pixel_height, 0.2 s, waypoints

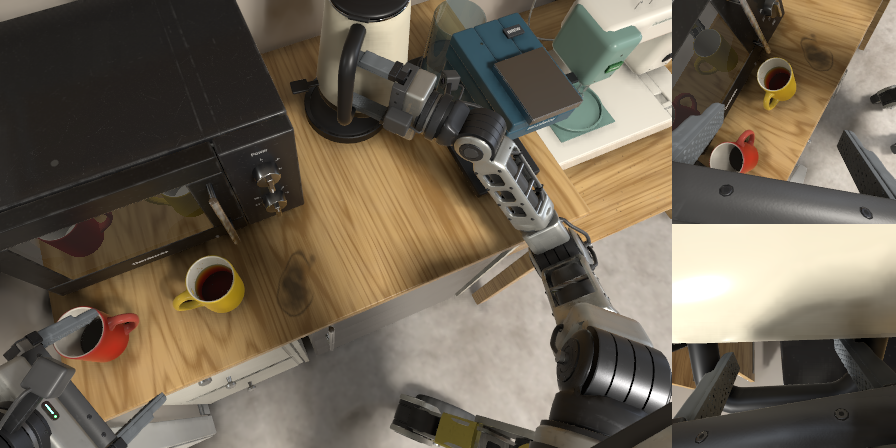R 25 538 451, -88 -2 47, 1 100 6, 92. L -236 511 39, 22 81 54, 62 31 -72, 110. Camera 790, 1 93 37, 100 -1 0

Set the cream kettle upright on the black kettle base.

R339080217504505499518 L117362280500500500500
